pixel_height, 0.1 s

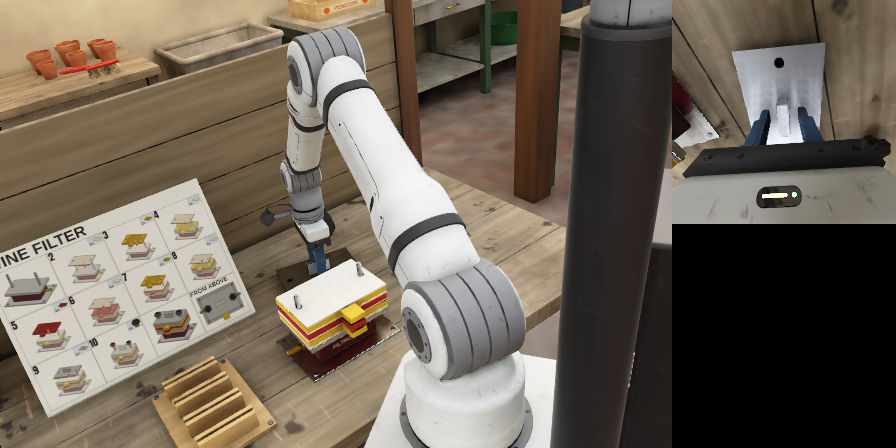R -142 742 1069, 0 100 -1, -36 1 93, 40. Base. Camera 771, -7 52 85, 99 14 0

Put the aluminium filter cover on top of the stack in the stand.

R317263029500500500460
